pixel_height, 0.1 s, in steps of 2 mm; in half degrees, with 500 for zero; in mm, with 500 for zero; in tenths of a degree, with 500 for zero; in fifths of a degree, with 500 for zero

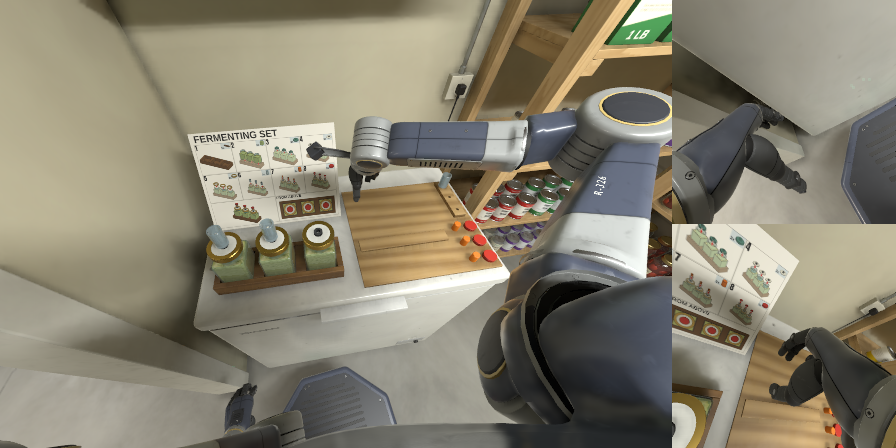R 54 430 457, 0 100 0, 9 0 100, 47, tips 15 16 124, 24 78 125, 7 78 125, -10 40 66, -21 39 60. L -264 961 0, 0 100 0, 24 0 -97, 96, tips 15 12 123, 21 -106 124, 4 -106 125, -13 -107 122, -28 -104 102. Base. Head -14 52. Camera 1482, 0 79 62, 100 0 0

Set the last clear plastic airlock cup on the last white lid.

R371184520500506500500t500500500i500500500m500500500r500500500l500500500 L253409260500500500500 B500500500 E500500
